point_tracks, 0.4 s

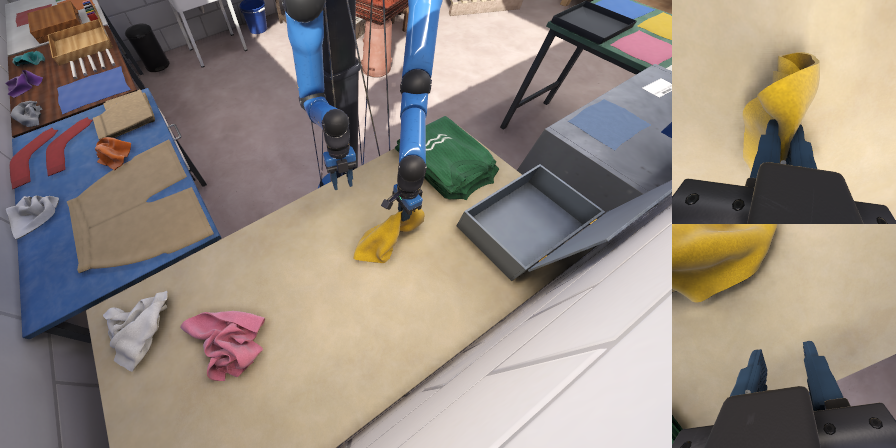R 22 -138 1025, 11 68 73, -97 23 -7, 41. L 233 -31 1032, 9 56 83, 43 73 -53, 12. Base. Camera 1792, -6 -52 -85
0: (338.1, 152.4, 0.937)
1: (350.2, 180.4, 1.027)
2: (332.9, 184.4, 1.023)
10: (407.0, 191.4, 0.933)
11: (405.7, 217.3, 1.023)
12: (400.5, 210.6, 1.041)
base: (0.000, 0.000, 0.000)

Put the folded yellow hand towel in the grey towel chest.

0: (338.2, 152.4, 0.937)
1: (350.3, 180.4, 1.027)
2: (333.0, 184.3, 1.023)
10: (420.0, 189.8, 0.978)
11: (416.8, 213.6, 1.072)
12: (412.4, 208.3, 1.086)
